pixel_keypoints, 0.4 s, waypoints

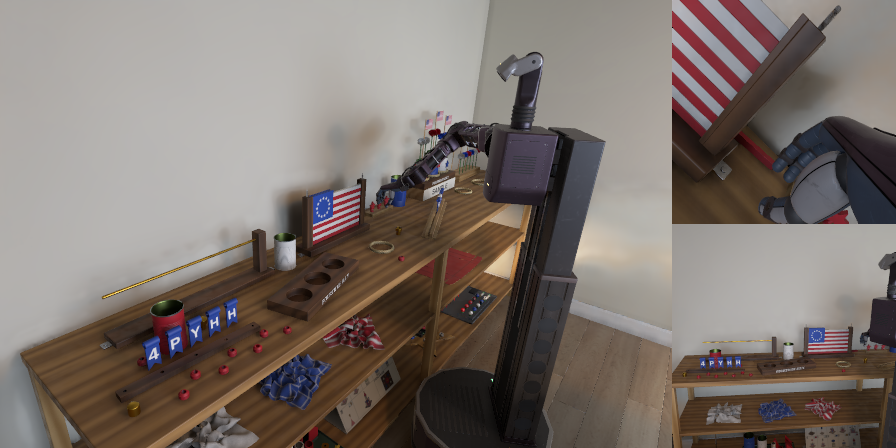R 203 -88 1836, -23 85 48, -80 -45 39, 24, tips 13 21 105, 18 58 106, 3 57 105, -10 57 102, -23 59 92. Base. Camera 701, 3 -93 -37

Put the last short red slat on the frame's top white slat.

R524442545520479545514475541t500500500i500498500m501499500r499499500l500499500 B500500500
